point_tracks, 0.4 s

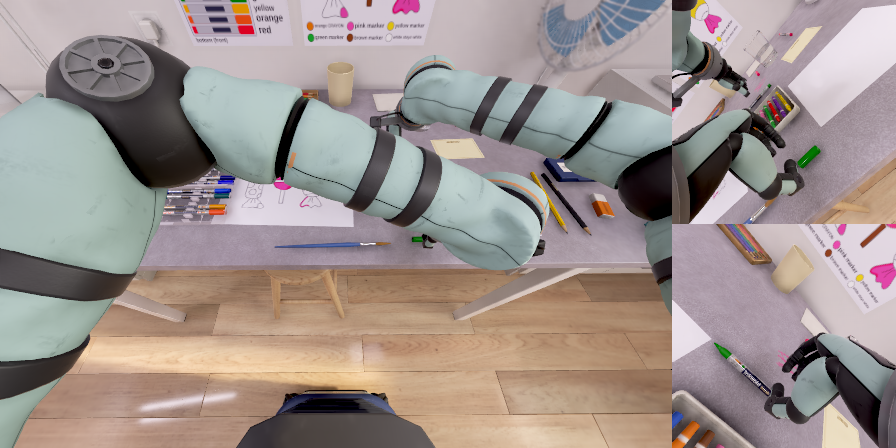R 131 -189 545, 0 55 84, -1 -84 55, 9, tips 14 24 90, 15 55 91, 6 36 62. L 156 14 413, 0 55 83, 1 83 -55, 10, tips 14 -23 90, 14 -56 91, 6 -37 62. Base. Head 0 33. Camera 389, 0 -55 -83
0: (400.8, 95.0, 0.445)
1: (389.7, 149.5, 0.537)
2: (388.0, 141.7, 0.553)
3: (0.014, 0.024, 0.090)
4: (0.015, 0.055, 0.091)
5: (0.006, 0.036, 0.062)
10: (447.1, 185.4, 0.313)
11: (421.8, 237.8, 0.404)
12: (418.1, 223.7, 0.421)
13: (0.014, -0.023, 0.090)
14: (0.014, -0.056, 0.091)
15: (0.006, -0.037, 0.062)
base: (0.000, 0.000, 0.000)
head: (-0.001, 0.576)

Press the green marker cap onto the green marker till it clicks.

0: (396.6, 114.1, 0.475)
1: (386.6, 162.5, 0.568)
2: (385.2, 154.9, 0.584)
5: (0.006, 0.037, 0.061)
10: (436.5, 201.7, 0.345)
11: (415.3, 246.8, 0.437)
12: (412.1, 233.3, 0.454)
